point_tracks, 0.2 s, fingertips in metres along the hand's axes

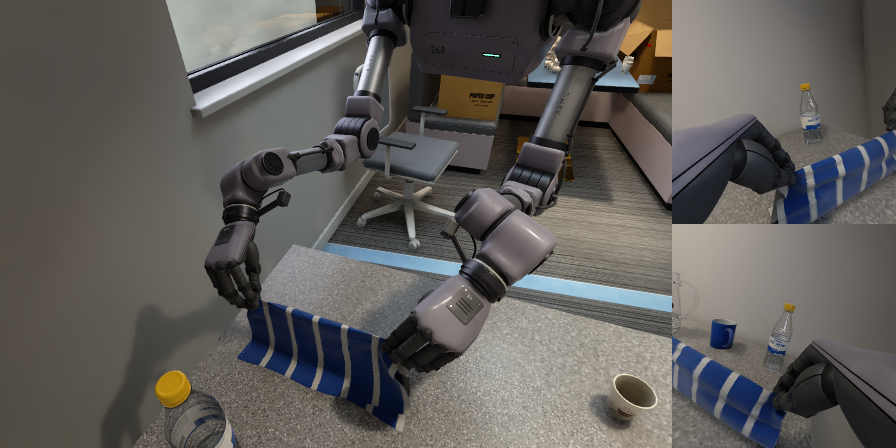R -143 131 616, 30 94 16, -37 27 -89, 0, tips 15 40 125, 21 53 126, 5 51 126, -11 47 122, -28 48 109. L 83 173 507, -52 68 52, 54 -21 81, 0, tips 15 -40 126, 21 -52 126, 5 -51 126, -11 -47 122, -28 -49 110. Base. Camera 561, -6 -80 -60
0: (228.3, 233.8, 0.597)
1: (255.5, 296.1, 0.625)
2: (248.9, 301.4, 0.608)
3 thumb: (0.015, 0.040, 0.125)
4 index: (0.021, 0.053, 0.126)
5 middle: (0.005, 0.051, 0.126)
6 ring: (-0.011, 0.047, 0.122)
7 little: (-0.028, 0.048, 0.109)
10: (451.0, 296.3, 0.444)
11: (396.0, 340.9, 0.515)
12: (390.2, 347.8, 0.499)
13 thumb: (0.015, -0.040, 0.126)
14 index: (0.021, -0.052, 0.126)
15 middle: (0.005, -0.051, 0.126)
16 ring: (-0.011, -0.047, 0.122)
17 little: (-0.028, -0.049, 0.110)
base: (0.000, 0.000, 0.000)

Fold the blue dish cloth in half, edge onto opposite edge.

0: (223.0, 234.1, 0.584)
1: (251.2, 297.6, 0.613)
2: (244.2, 303.1, 0.595)
3 thumb: (0.017, 0.063, 0.117)
4 index: (0.020, 0.038, 0.120)
5 middle: (0.005, 0.045, 0.122)
6 ring: (-0.010, 0.047, 0.122)
7 little: (-0.029, 0.048, 0.109)
10: (449.1, 300.0, 0.416)
11: (391.2, 346.7, 0.487)
12: (384.9, 354.2, 0.471)
13 thumb: (0.017, -0.062, 0.117)
14 index: (0.020, -0.040, 0.121)
15 middle: (0.005, -0.045, 0.123)
17 little: (-0.029, -0.049, 0.110)
